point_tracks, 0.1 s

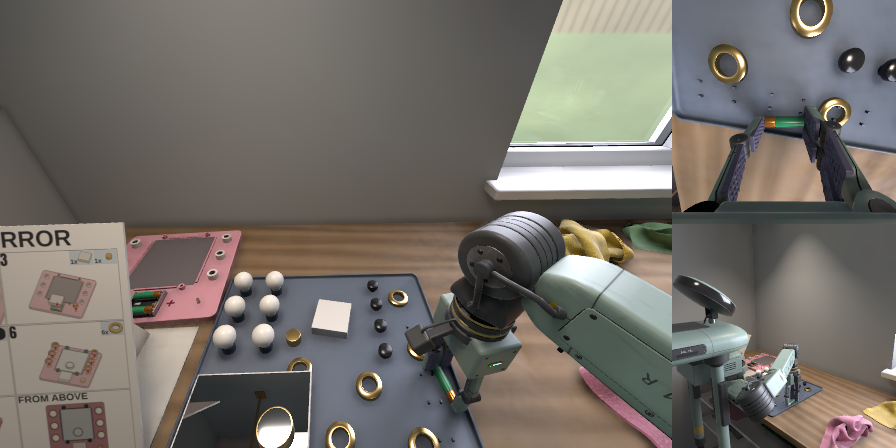R 167 231 400, 0 82 57, -21 -55 80, 49. Base. Camera 444, 0 -83 -56
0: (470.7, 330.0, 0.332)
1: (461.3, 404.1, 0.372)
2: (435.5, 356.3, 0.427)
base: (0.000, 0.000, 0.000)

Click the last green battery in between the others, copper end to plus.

0: (471.3, 327.1, 0.328)
1: (458.8, 398.5, 0.372)
2: (438.0, 357.0, 0.420)
